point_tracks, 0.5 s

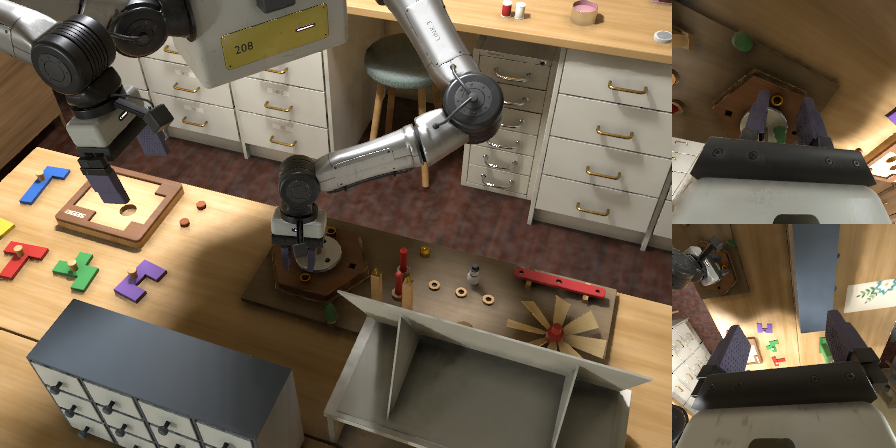R -270 -73 962, 24 75 62, -34 66 -66, 94. L -69 68 1363, -2 83 55, -99 -8 9, 36. Base. Camera 1149, -5 -70 -72
0: (93.5, 91.9, 0.887)
1: (155.4, 143.7, 1.000)
2: (110.4, 196.0, 0.924)
10: (298.1, 205.5, 1.297)
11: (284.0, 257.8, 1.365)
12: (313.0, 260.3, 1.361)
base: (0.000, 0.000, 0.000)

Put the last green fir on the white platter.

0: (93.4, 91.8, 0.887)
1: (155.4, 143.6, 1.000)
2: (110.3, 195.9, 0.924)
10: (330.1, 224.6, 1.293)
11: (311.4, 274.0, 1.364)
12: (337.4, 283.9, 1.345)
